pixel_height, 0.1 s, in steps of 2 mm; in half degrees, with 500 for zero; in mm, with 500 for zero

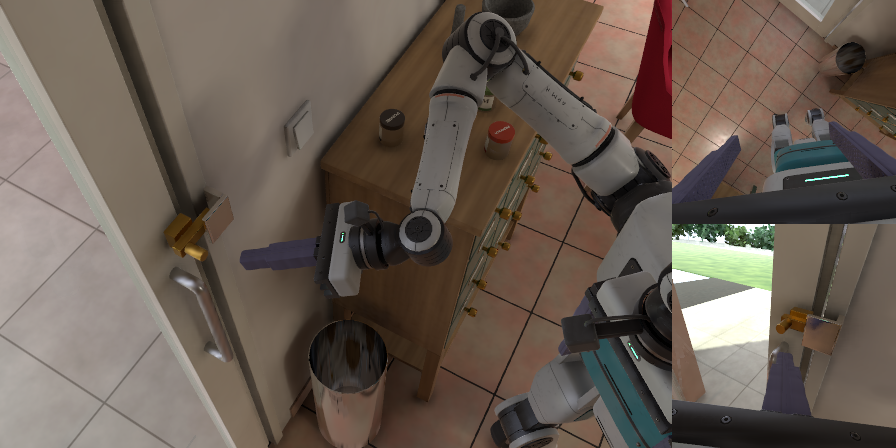R -141 762 481, -93 34 10, 12 4 99, 0. L 268 658 228, 0 100 0, -25 0 97, 128. Camera 1946, -2 81 58, 100 2 0

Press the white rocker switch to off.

R273237585499510496500 L602402644500500500500
